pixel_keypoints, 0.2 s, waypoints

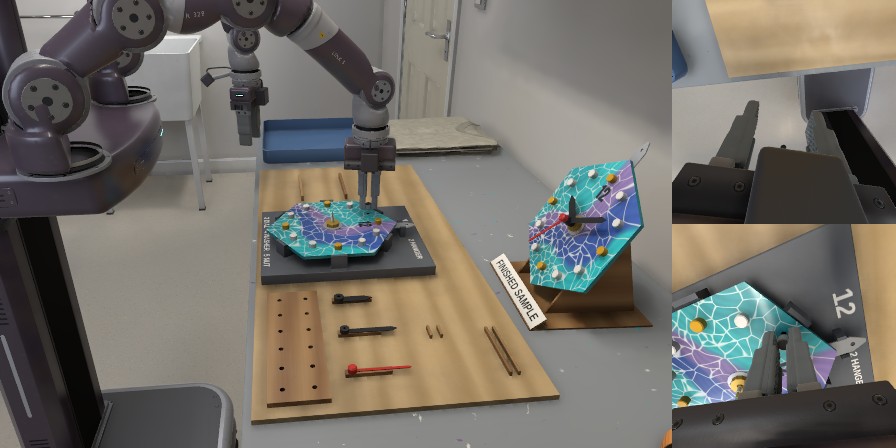R 64 -46 1068, 0 89 46, 100 4 -6, 12. L -201 -206 1276, -1 89 46, -19 45 -87, 51. Base. Camera 530, 0 -89 -46

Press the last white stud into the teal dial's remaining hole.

R533378500526465500536464501 L410291500 B500500500
